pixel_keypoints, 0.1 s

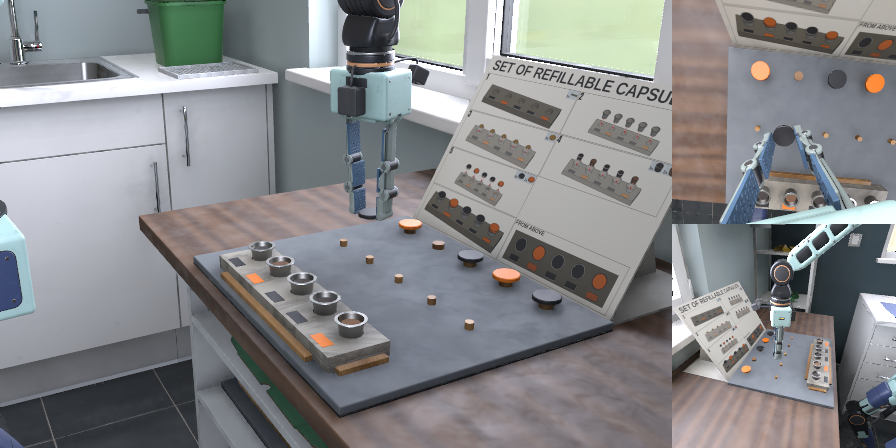R 48 -33 1056, 2 94 35, 76 21 -61, 34. Camera 424, 0 -94 -34

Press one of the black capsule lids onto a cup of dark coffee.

R496343487484466485510476490
